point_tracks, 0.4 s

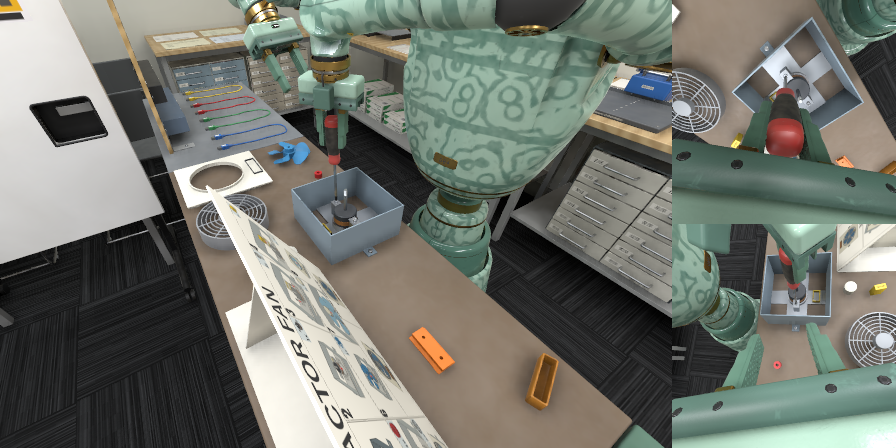R -85 -303 657, 47 86 18, -70 49 -52, 50. L -6 -169 618, 2 74 67, 93 24 -29, 29. Base. Camera 491, -1 -74 -67
0: (266.7, 26.4, 0.636)
1: (307.6, 77.4, 0.675)
2: (282.4, 85.4, 0.638)
10: (329.9, 75.4, 0.538)
11: (343.2, 140.9, 0.611)
12: (320.7, 137.1, 0.625)
base: (0.000, 0.000, 0.000)

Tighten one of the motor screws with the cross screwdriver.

0: (266.5, 26.6, 0.636)
1: (307.3, 77.5, 0.675)
2: (282.2, 85.5, 0.639)
10: (330.8, 73.6, 0.543)
11: (333.6, 141.4, 0.609)
12: (329.1, 132.8, 0.637)
